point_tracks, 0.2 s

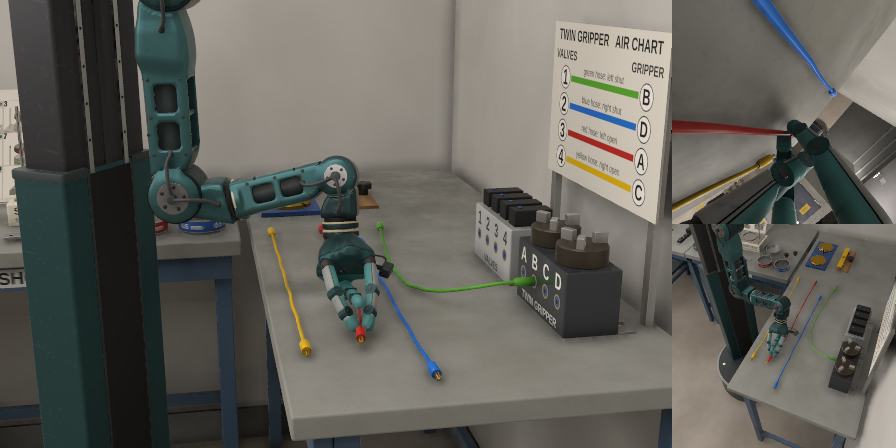R 32 148 1337, 16 79 -59, 12 -61 -78, 21, tips 0 35 135, 12 7 160, -7 4 157. Base. Camera 526, -1 -96 -27
0: (343.1, 256.0, 1.408)
1: (354.5, 326.7, 1.353)
2: (358.1, 312.7, 1.321)
3: (0.000, 0.035, 0.135)
4: (0.012, 0.007, 0.160)
5: (-0.007, 0.004, 0.157)
base: (0.000, 0.000, 0.000)

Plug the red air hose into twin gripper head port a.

0: (337.0, 245.0, 1.406)
1: (358.3, 311.8, 1.349)
2: (362.4, 302.4, 1.329)
3: (0.000, 0.036, 0.135)
4: (0.004, 0.003, 0.157)
5: (0.005, -0.003, 0.151)
